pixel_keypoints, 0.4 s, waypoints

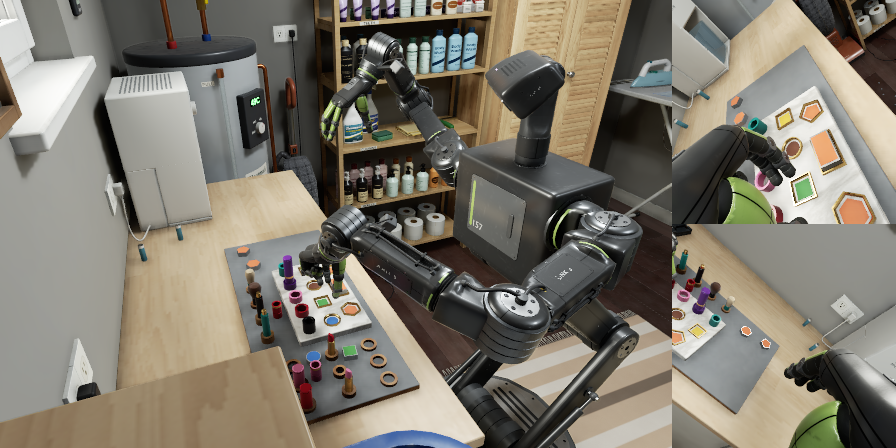R 36 -239 1189, 3 87 50, -91 23 -35, 96, tips 15 -12 123, 21 106 124, 4 106 125, -13 107 122, -28 104 102. L -14 129 956, 3 87 50, 46 43 -78, 38, tips 15 -20 124, 24 -73 126, 6 -73 125, -10 -40 66, -21 -39 59. Camera 674, -3 -87 -49

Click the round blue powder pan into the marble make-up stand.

R512293500532357500493368500 L475562381488652389468630386t500500500i500500500m500500500r500500500l500500500
